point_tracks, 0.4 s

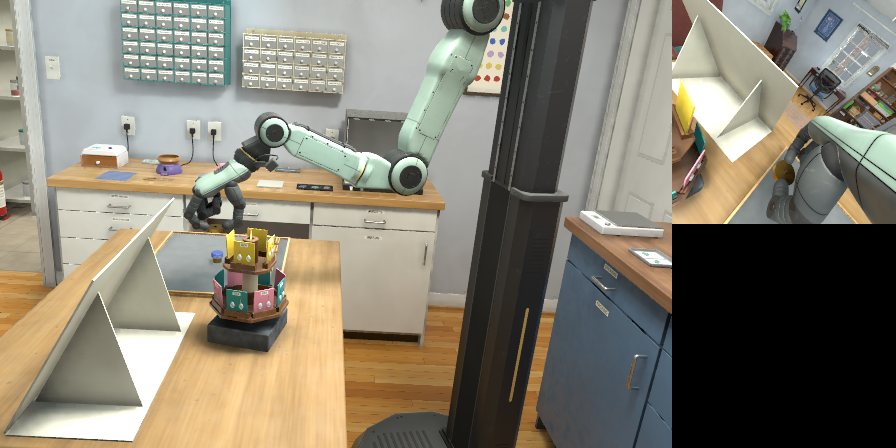R -274 15 1293, -8 95 32, -96 1 -26, 15, tips 23 32 129, 23 79 130, 8 54 75, -14 52 68. Base. Camera 601, 6 -95 -31
0: (214.6, 178.1, 1.255)
1: (222.0, 229.5, 1.297)
2: (206.1, 229.7, 1.288)
3: (0.023, 0.032, 0.129)
4: (0.023, 0.079, 0.130)
5: (0.008, 0.054, 0.075)
6: (-0.014, 0.052, 0.068)
base: (0.000, 0.000, 0.000)

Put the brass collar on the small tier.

0: (233.9, 161.9, 1.150)
1: (238.3, 218.1, 1.191)
2: (228.9, 218.9, 1.182)
3: (0.024, 0.050, 0.121)
4: (0.026, 0.062, 0.122)
5: (0.008, 0.054, 0.076)
